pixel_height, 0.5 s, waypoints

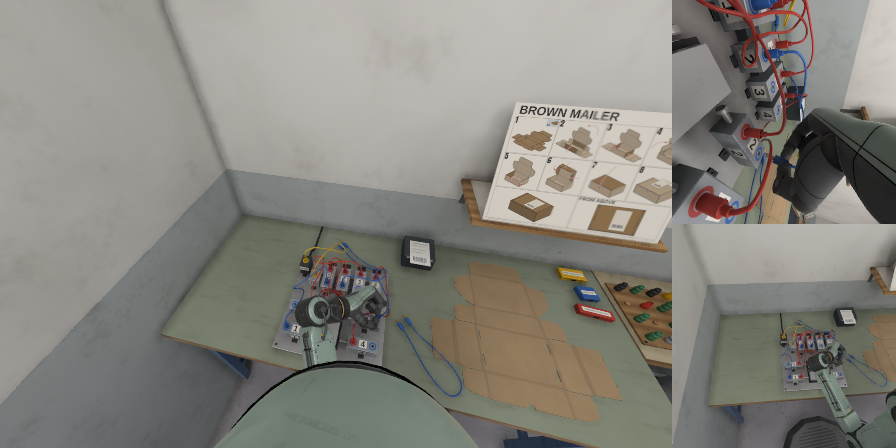R 138 741 310, 70 65 -28, 37 0 93, 0, tips 22 42 129, 25 66 132, 8 54 76, -14 52 67. Base. Head 7 46. Camera 835, 0 72 70, 100 0 0

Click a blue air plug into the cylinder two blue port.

R379317091500500500500t504526485i505475481m500500501r500500500 B500500500
